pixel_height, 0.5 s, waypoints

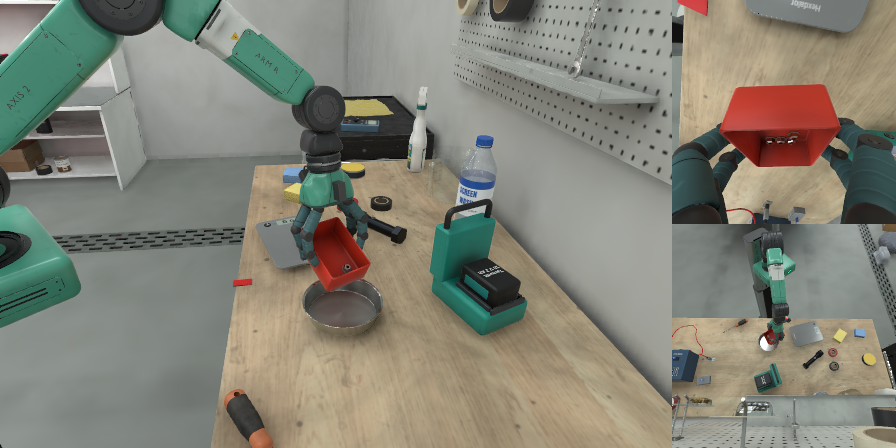R -4 412 644, 10 98 -14, 84 0 55, 80, tips 18 -50 147, 18 46 146, -18 46 146, -18 -49 147. Camera 539, 0 49 87, 100 -1 0

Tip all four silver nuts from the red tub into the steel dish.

R331242135530512518485t500515500i500476497m500476497r500527497
